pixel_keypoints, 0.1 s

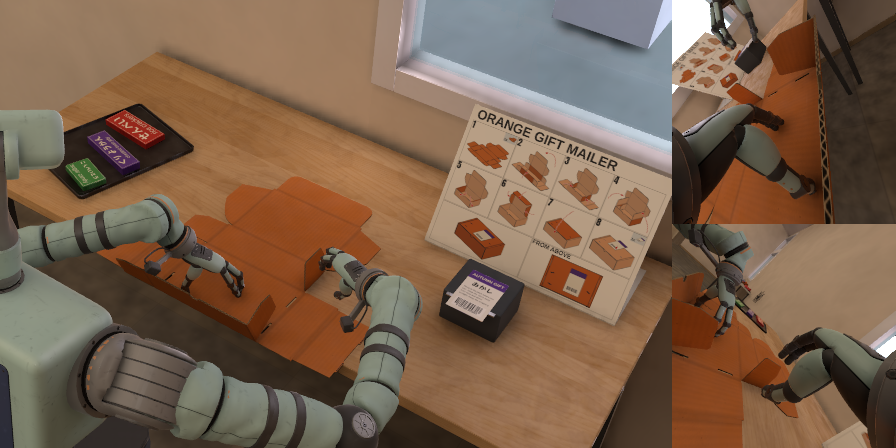R -8 102 1746, -33 32 89, -40 -90 17, 43, tips 13 11 105, 18 67 105, 4 68 105. L -238 130 1840, -3 75 66, -100 1 -5, 81, tips 13 9 102, 18 -89 104, 3 -90 105. Base. Camera 1323, 6 -76 -65

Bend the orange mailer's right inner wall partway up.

R526596485507643487491591485t500500500m500499500 L373536504352604504399604504t497496500i500500500m501511502 B500500500
